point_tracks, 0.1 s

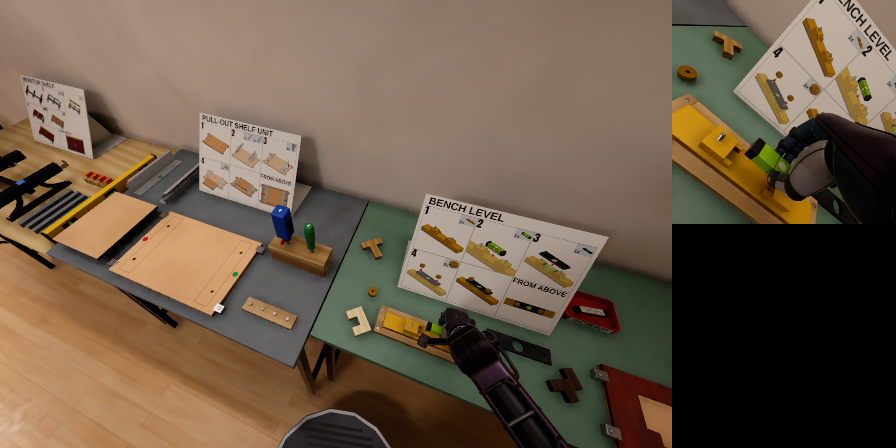R 262 262 658, 0 64 77, 37 -71 60, 13, tips 13 27 104, 20 53 105, 5 52 105, -9 36 47, -18 35 43. Base. Camera 1586, 0 -64 -77
0: (459.6, 311.2, 0.566)
1: (441.5, 336.9, 0.648)
2: (443.2, 324.2, 0.667)
3: (0.013, 0.027, 0.104)
4: (0.020, 0.053, 0.105)
5: (0.005, 0.052, 0.105)
6: (-0.009, 0.036, 0.047)
7: (-0.018, 0.035, 0.043)
base: (0.000, 0.000, 0.000)

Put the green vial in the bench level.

0: (460.2, 311.4, 0.565)
1: (442.2, 334.6, 0.651)
2: (443.3, 326.8, 0.663)
3: (0.015, 0.047, 0.096)
4: (0.019, 0.043, 0.102)
5: (0.005, 0.043, 0.100)
base: (-0.003, 0.012, 0.004)
